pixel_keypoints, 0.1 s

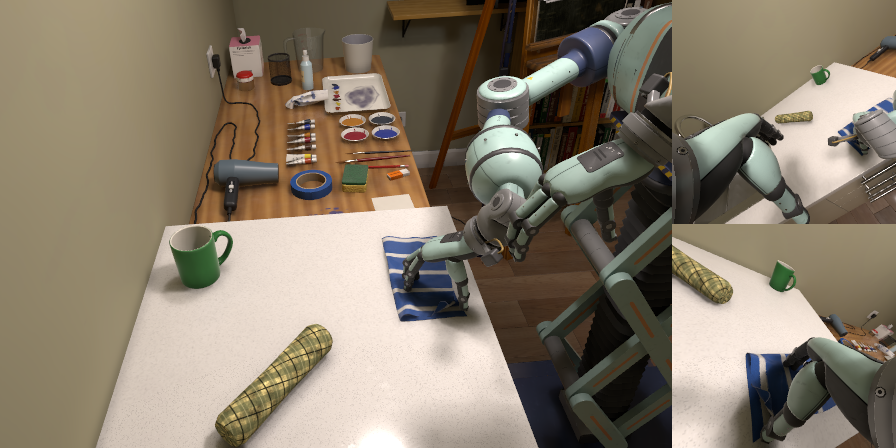R 178 123 994, 1 84 54, -84 -29 46, 91, tips 15 -5 124, 21 99 126, 4 103 125, -13 99 121. L 275 16 683, 5 80 59, 100 -7 1, 96, tips 15 12 123, 21 -106 124, 4 -106 125, -13 -107 122. Camera 717, -5 -80 -60

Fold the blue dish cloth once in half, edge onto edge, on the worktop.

R608520497628621501568583499t500495499i500504499m500505500r500505500 L744390500769513500676524500
